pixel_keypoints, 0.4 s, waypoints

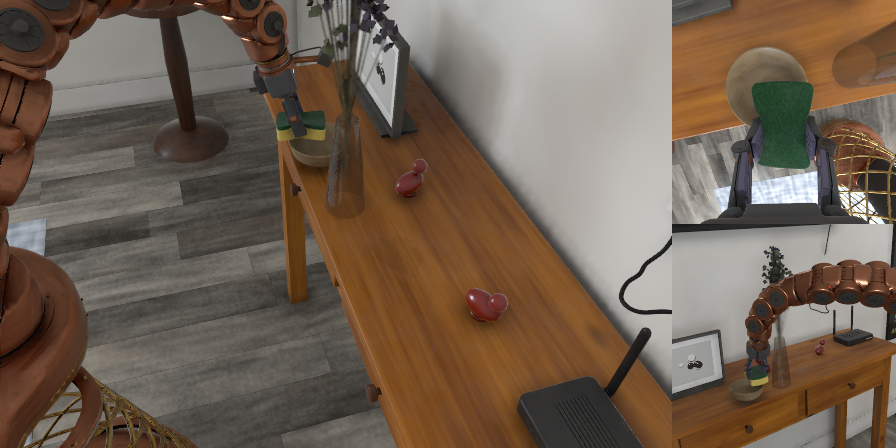R -75 -203 1196, 27 66 70, 10 70 -70, 44. Camera 793, 1 -72 -69

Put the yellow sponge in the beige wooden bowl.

R449265509469327506470353511
